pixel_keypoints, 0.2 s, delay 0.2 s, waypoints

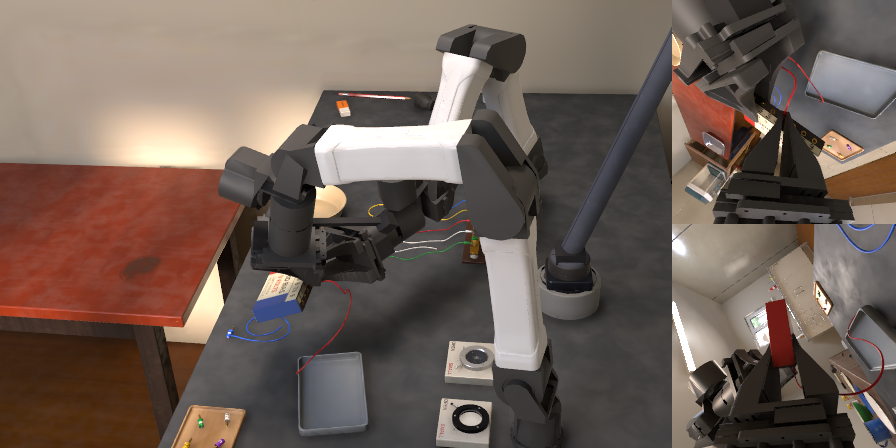R -54 73 1408, -76 49 -42, 36 86 36, 21. L -28 78 1355, -10 61 79, 3 79 -61, 5. Camera 1764, -7 -84 -54

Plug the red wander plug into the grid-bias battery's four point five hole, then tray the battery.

R524513500459558501467586498 L487503500481597497479561504
